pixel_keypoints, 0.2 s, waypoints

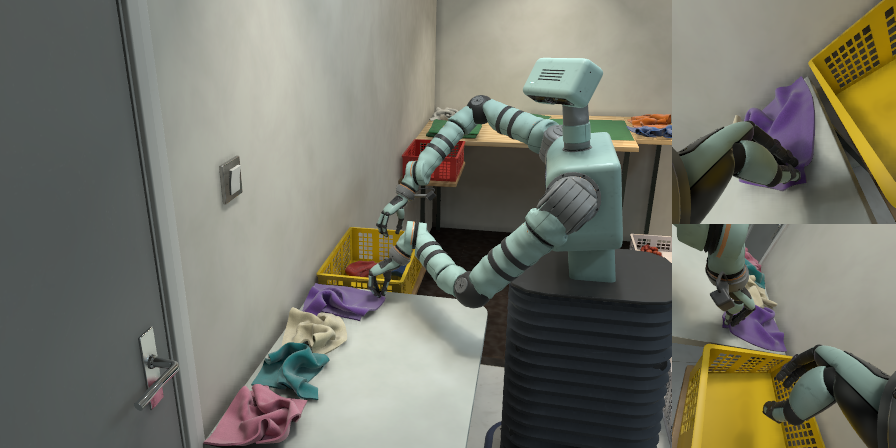R 174 25 2013, -1 94 34, -89 14 -44, 29, tips 12 19 105, 18 60 105, 3 60 105. L 127 198 1869, 2 93 36, 99 -6 11, 0, tips 12 -30 106, 19 -43 106, 3 -43 106. Base. Camera 997, -3 -93 -36

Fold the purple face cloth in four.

R556456500562509501547512499t500500500i500500500m500499500 L549538494550595493546594494t503474489i496517492m501508495 B500500500
